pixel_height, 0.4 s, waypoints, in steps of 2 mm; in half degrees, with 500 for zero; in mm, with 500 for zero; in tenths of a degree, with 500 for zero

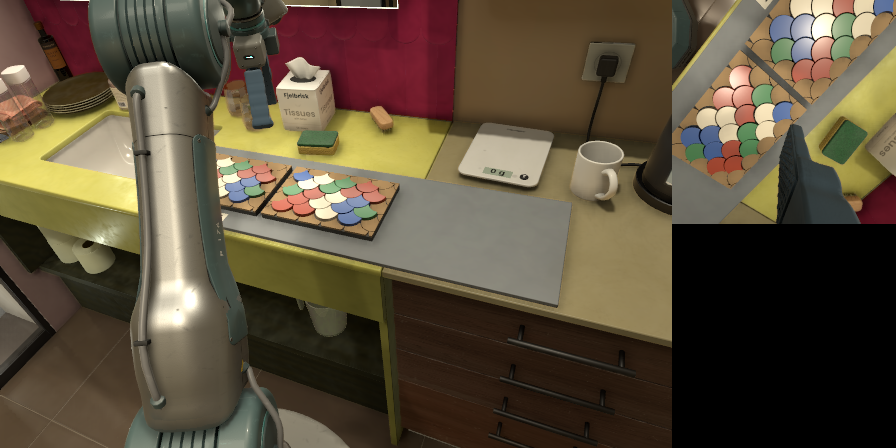R -188 438 866, 0 99 10, -3 -10 99, 90. Base. Camera 1500, -8 67 74, 99 12 0

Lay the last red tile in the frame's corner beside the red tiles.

done
